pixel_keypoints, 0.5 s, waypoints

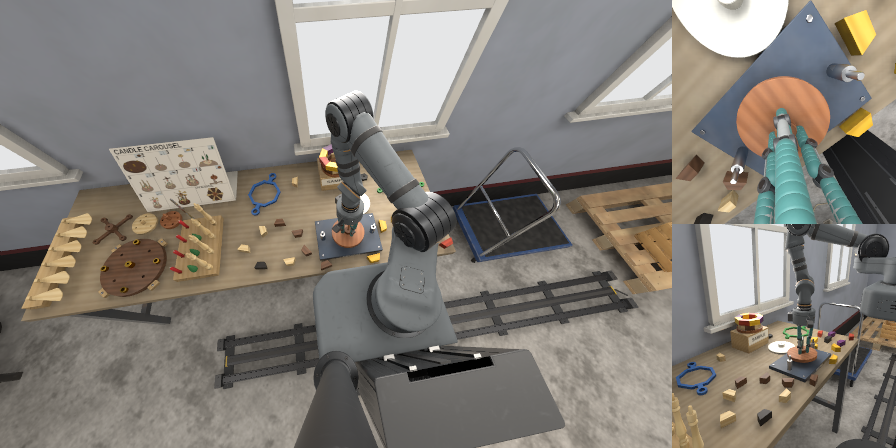R 53 26 971, 1 47 88, 99 -13 6, 31. Base. Camera 943, 0 -46 -89

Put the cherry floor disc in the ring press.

R512492523506512521515510521
